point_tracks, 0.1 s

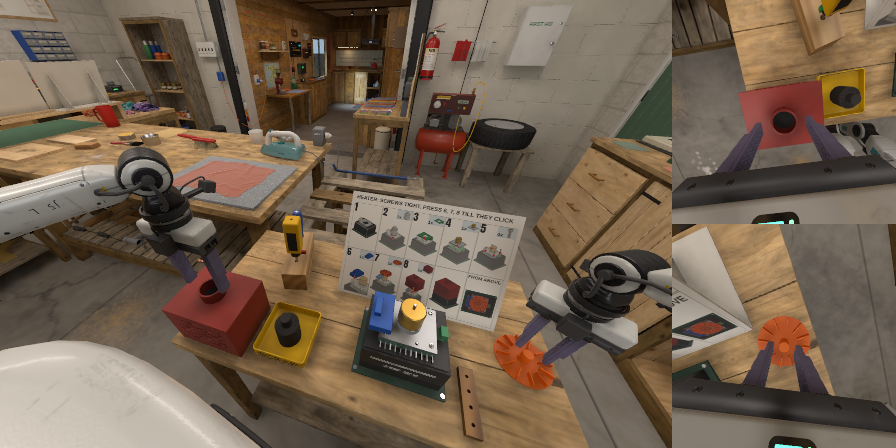R 437 275 494, 0 79 61, 69 44 -58, 38. L -287 126 497, 0 79 61, 96 18 -24, 80. Base. Camera 577, 0 -79 -61
0: (567.4, 318.9, 0.421)
1: (517.8, 338.0, 0.511)
2: (549.3, 358.2, 0.478)
10: (183.0, 239.2, 0.424)
11: (224.5, 285.1, 0.485)
12: (187.6, 274.5, 0.509)
base: (0.000, 0.000, 0.000)

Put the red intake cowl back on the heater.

0: (566.2, 320.5, 0.423)
1: (517.0, 339.2, 0.513)
2: (548.2, 359.3, 0.480)
